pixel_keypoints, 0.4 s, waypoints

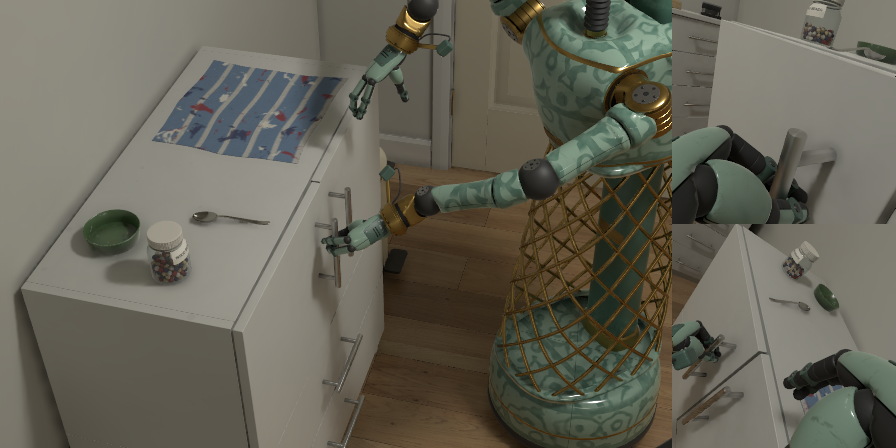R 85 -220 2082, 5 76 64, -88 33 -33, 81, tips 13 -10 103, 18 89 104, 3 90 105. L -11 32 2098, -74 16 65, 46 -59 66, 0, tips 13 -35 105, 18 -45 106, 4 -42 105. Camera 2129, -5 -76 -64

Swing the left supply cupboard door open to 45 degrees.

R543239500568310500521334500 L565518493516528493512538493t504469480i497529484m501513492
